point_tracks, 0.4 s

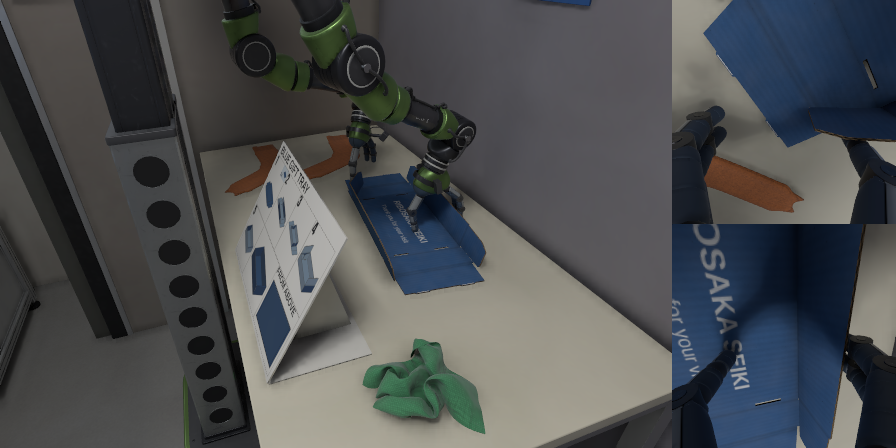R 257 -14 1119, 24 79 56, 94 -34 8, 100, tips 0 -60 146, 12 58 147, -12 58 146. L 79 -172 1341, 8 79 61, -44 58 -69, 120, tips 0 69 145, 12 -68 147, -12 -68 147. Base. Camera 625, -4 -85 -53
0: (429.9, 177.9, 1.052)
1: (413.6, 225.7, 1.114)
2: (456.8, 209.8, 1.124)
3: (0.000, -0.060, 0.146)
4: (0.012, 0.058, 0.147)
5: (-0.012, 0.058, 0.146)
10: (359.0, 130.9, 1.268)
11: (351.5, 178.4, 1.293)
12: (369.6, 156.1, 1.390)
13: (0.000, 0.069, 0.145)
14: (0.012, -0.068, 0.147)
15: (-0.012, -0.068, 0.147)
base: (0.000, 0.000, 0.000)

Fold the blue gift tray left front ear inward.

0: (428.7, 181.2, 1.055)
1: (417.1, 227.7, 1.119)
2: (454.4, 212.7, 1.126)
3: (0.000, -0.054, 0.147)
4: (0.012, 0.059, 0.147)
5: (-0.012, 0.059, 0.147)
10: (368.3, 129.1, 1.255)
11: (363.3, 177.5, 1.276)
12: (374.4, 154.3, 1.380)
13: (0.000, 0.069, 0.146)
14: (0.012, -0.068, 0.146)
15: (-0.012, -0.068, 0.146)
